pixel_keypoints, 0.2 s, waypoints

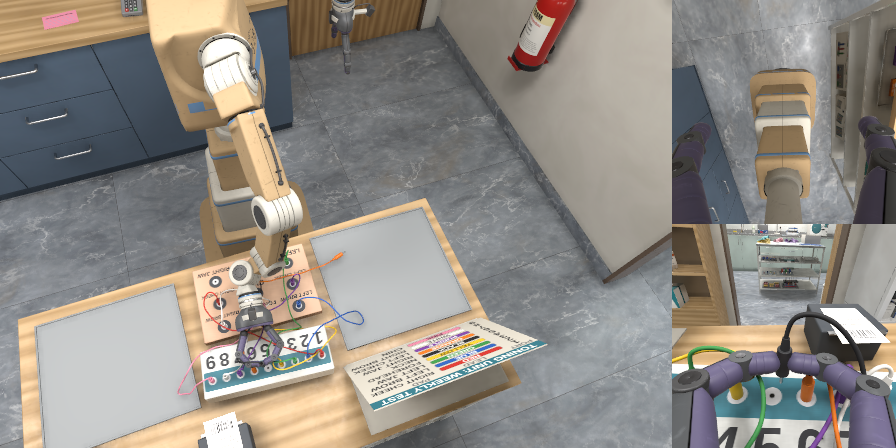R -179 349 1158, 23 94 -24, -97 20 -15, 5, tips 0 -11 130, 0 10 130. L 13 -500 1368, -4 48 88, 26 85 -45, 126, tips 0 75 146, 0 -74 147. Base. Camera 1310, 3 -48 -88

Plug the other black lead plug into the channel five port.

R420639516432710507425712508t500513491i500478485 L506187500 B500500500
